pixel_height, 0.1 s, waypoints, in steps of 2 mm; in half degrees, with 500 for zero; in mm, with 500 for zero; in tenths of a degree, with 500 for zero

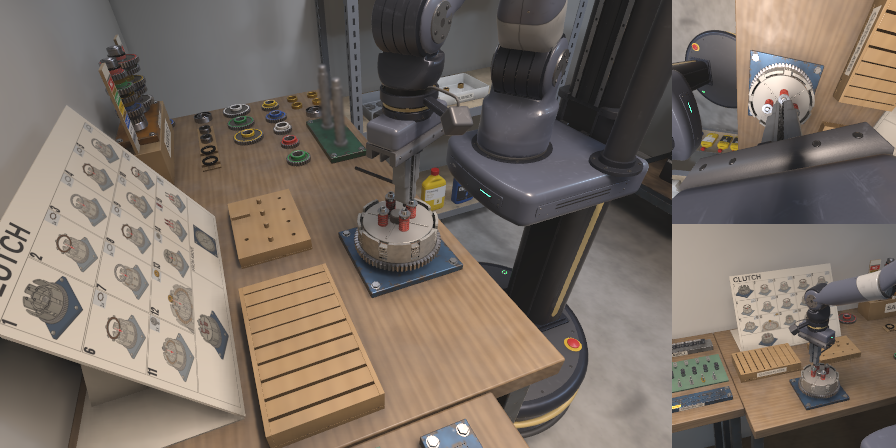R 73 326 469, 0 100 -1, -69 -1 -72, 4. Base. Camera 1344, -5 63 78, 100 8 0

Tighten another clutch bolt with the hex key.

R404191509500465500496 B500500500
